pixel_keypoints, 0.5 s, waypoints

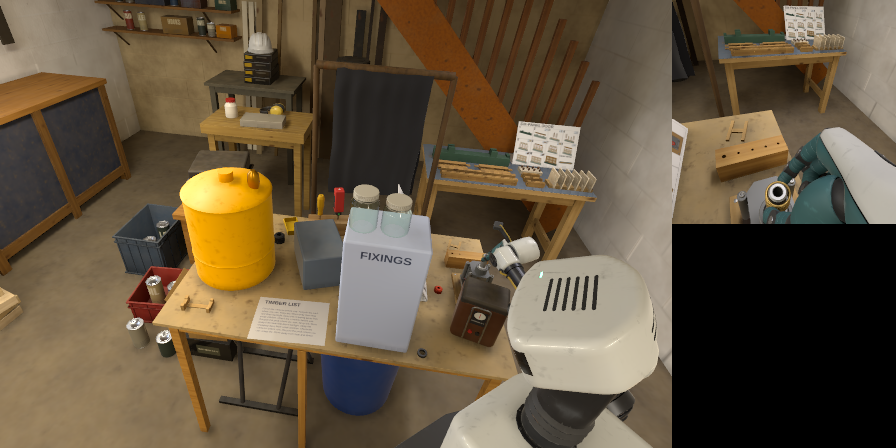R 548 117 1343, -43 46 78, 68 -40 61, 14, tips 16 26 125, 15 66 126, 7 44 67, -10 42 60, -21 41 54. Base. Camera 1038, 5 -82 -57

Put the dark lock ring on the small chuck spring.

R673537516645559518647556512t500504499i501495499m500500500r500501498l500500500 B500500500
